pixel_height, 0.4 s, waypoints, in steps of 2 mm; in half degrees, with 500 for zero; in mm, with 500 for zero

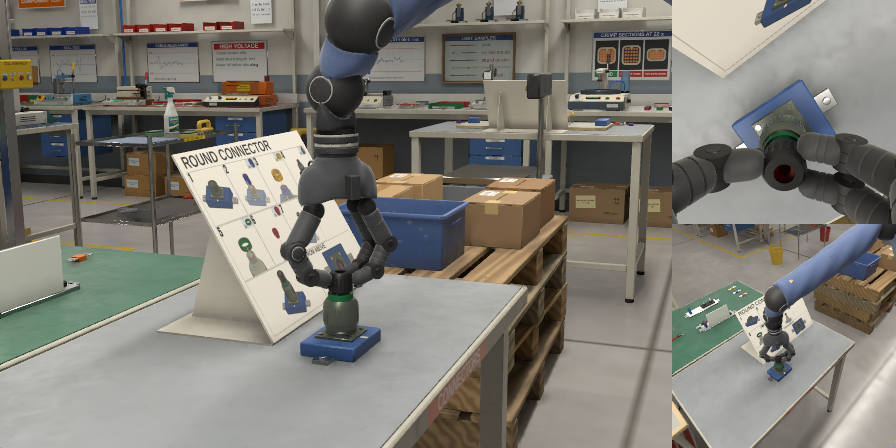R 0 304 1168, 1 100 -1, 87 0 49, 23, tips 0 -25 158, 15 19 161, -15 21 161. Camera 1246, 0 19 98, 100 2 0

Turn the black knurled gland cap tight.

R339283471501591499485t500508497i500491496m500490496
